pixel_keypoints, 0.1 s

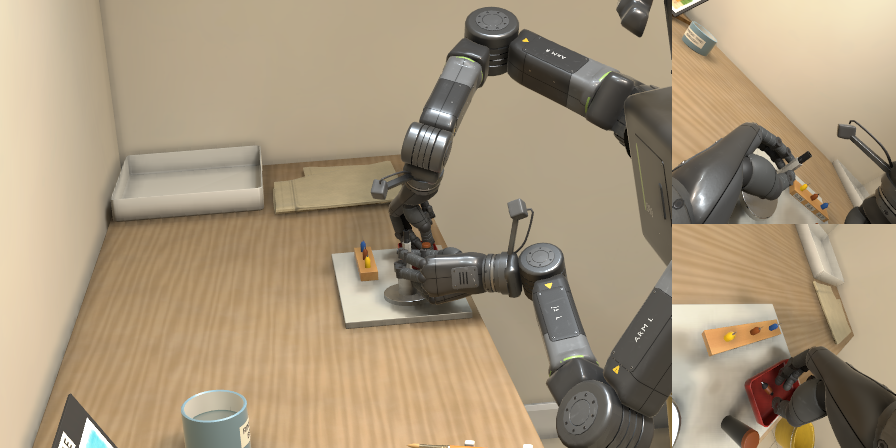R 151 42 1952, 36 87 33, -53 -10 84, 16, tips 15 32 124, 24 62 125, 6 62 125, -10 40 65, -22 39 59. L 117 53 1789, -55 -16 82, 83 -23 51, 6, tips 15 -35 124, 25 -56 126, 5 -57 125, -10 -43 56, -22 -42 51. Base. Camera 741, -6 -94 -34

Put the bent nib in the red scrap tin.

R561443500592535499578531501t500500500i500500500m500500500r500500499l500500499 L619570500576546499567550501t502479492i497512495m500509496r500501500l501501501 B500500500
